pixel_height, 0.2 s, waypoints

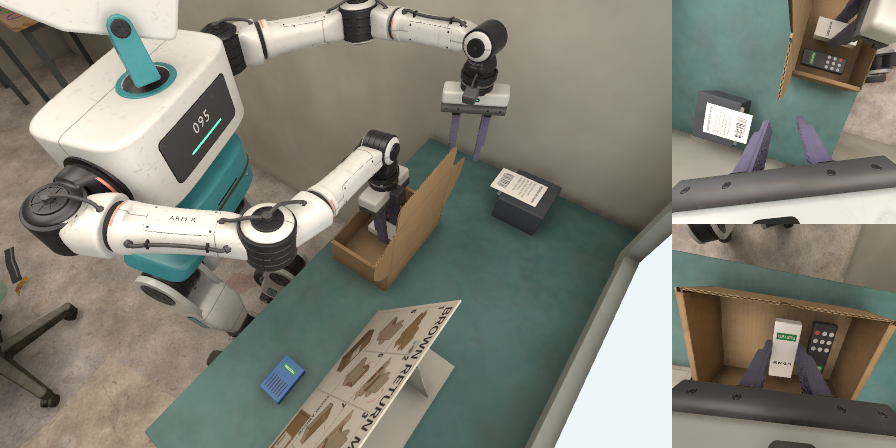R 75 789 543, 10 99 -9, 62 1 78, 39. L 256 662 671, 2 99 -11, -96 5 26, 44. Base. Camera 826, -6 81 59, 100 7 0

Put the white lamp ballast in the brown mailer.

R388234020500500499513 L473137206508531500500
